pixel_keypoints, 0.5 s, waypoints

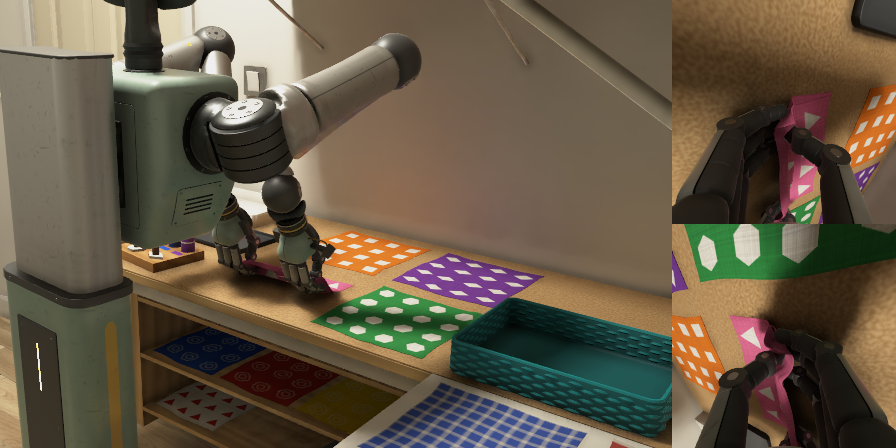R -50 123 1588, 23 78 58, -56 59 -58, 0, tips 0 -8 145, 23 -2 144, 0 9 148, -23 -1 145. L -196 90 1689, 23 78 58, 57 -59 57, 0, tips 0 6 143, 23 -5 144, 0 -12 147, -23 -5 145. Base. Camera 1373, 3 -96 -28

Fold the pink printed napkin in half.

R461519498481575503468597492t500484500i500525502m500513499r500523502 L393494499417549503402569493t500519502i500482503m500489500r500482502 B500500500
